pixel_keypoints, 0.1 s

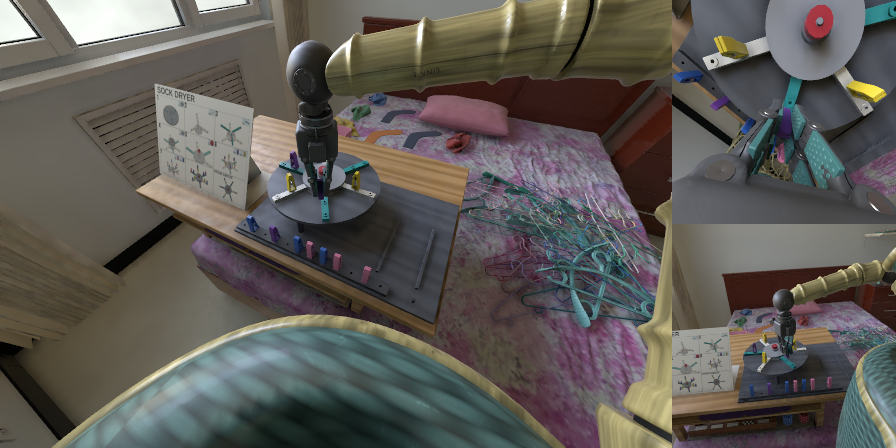R -37 -95 543, 0 65 76, 100 -3 3, 13. Camera 524, 0 -65 -76

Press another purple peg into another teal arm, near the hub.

R483375517481443515489443515
